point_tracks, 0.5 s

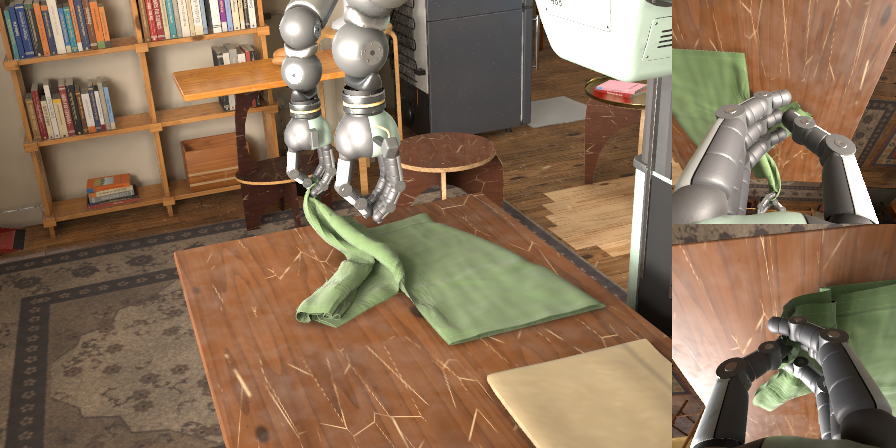R -46 -73 1634, 8 91 41, 96 -18 23, 0, tips 0 0 140, 23 -6 140, 0 16 148, -23 -3 141. L 52 -25 1216, 8 91 40, -96 18 -22, 0, tips 0 7 144, 23 -2 146, 0 -8 147, -23 -3 146. Base. Camera 1509, -8 -91 -41
0: (306.4, 127.7, 1.585)
1: (307.1, 186.7, 1.631)
2: (316.8, 184.9, 1.636)
3: (0.000, 0.000, 0.140)
4: (0.023, -0.006, 0.140)
5: (0.000, 0.016, 0.148)
6: (-0.023, -0.003, 0.141)
10: (364.8, 127.6, 1.167)
11: (363.7, 207.0, 1.213)
12: (376.6, 204.6, 1.218)
13: (0.000, 0.007, 0.144)
14: (0.023, -0.002, 0.146)
15: (0.000, -0.008, 0.147)
16: (-0.023, -0.003, 0.146)
base: (0.000, 0.000, 0.000)

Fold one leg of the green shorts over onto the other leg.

0: (307.9, 126.6, 1.585)
1: (308.3, 185.6, 1.631)
2: (318.1, 183.9, 1.636)
3: (0.000, 0.017, 0.128)
5: (0.000, -0.007, 0.139)
6: (-0.023, -0.006, 0.140)
10: (367.1, 125.9, 1.167)
11: (365.7, 205.5, 1.213)
12: (378.6, 203.1, 1.218)
13: (0.000, 0.005, 0.142)
14: (0.023, -0.003, 0.146)
15: (0.000, -0.004, 0.146)
base: (0.023, 0.000, 0.000)
